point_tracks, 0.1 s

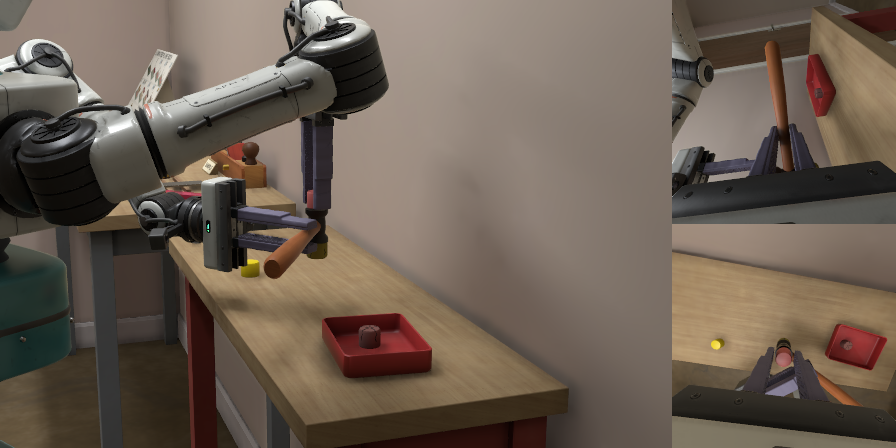R -27 -37 1424, 0 97 22, 34 21 -92, 37. L -42 17 1367, 85 12 -52, 0 97 22, 21. Base. Camera 442, 0 -98 -22
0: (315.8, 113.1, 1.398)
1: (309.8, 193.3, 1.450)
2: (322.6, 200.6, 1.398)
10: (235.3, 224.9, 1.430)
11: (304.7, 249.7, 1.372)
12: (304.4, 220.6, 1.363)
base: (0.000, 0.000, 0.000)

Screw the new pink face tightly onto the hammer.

0: (315.4, 112.9, 1.398)
1: (313.6, 195.4, 1.433)
2: (318.0, 198.0, 1.415)
10: (235.2, 224.7, 1.429)
11: (304.5, 241.9, 1.369)
12: (304.4, 227.7, 1.365)
